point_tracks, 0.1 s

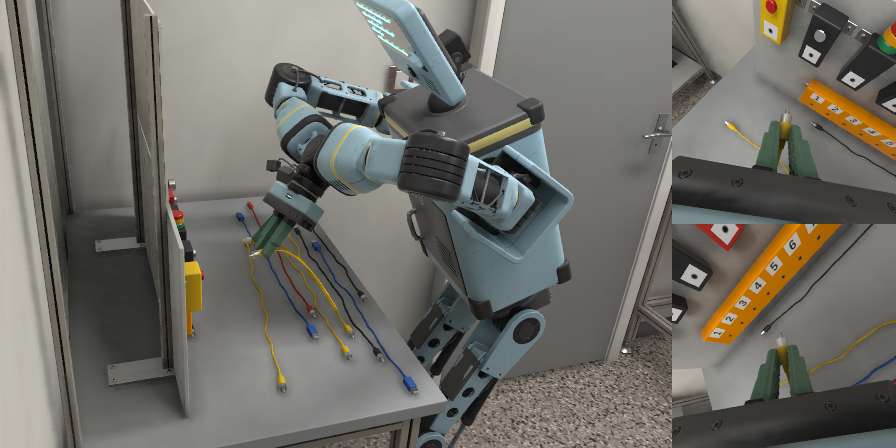R -164 28 1455, -67 73 8, 4 -7 100, 12. L -135 46 1284, -56 83 -6, -65 -39 65, 12. Base. Camera 848, 7 -89 -44
0: (295.8, 194.5, 1.446)
1: (257.1, 236.6, 1.439)
2: (259.3, 235.2, 1.471)
10: (299.2, 194.9, 1.292)
11: (258.7, 243.8, 1.295)
12: (268.5, 250.8, 1.274)
base: (0.000, 0.000, 0.000)

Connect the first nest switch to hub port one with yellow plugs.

0: (301.2, 205.0, 1.411)
1: (263.5, 249.3, 1.397)
2: (263.6, 248.6, 1.417)
10: (302.3, 194.5, 1.270)
11: (260.9, 243.4, 1.276)
12: (266.0, 248.1, 1.262)
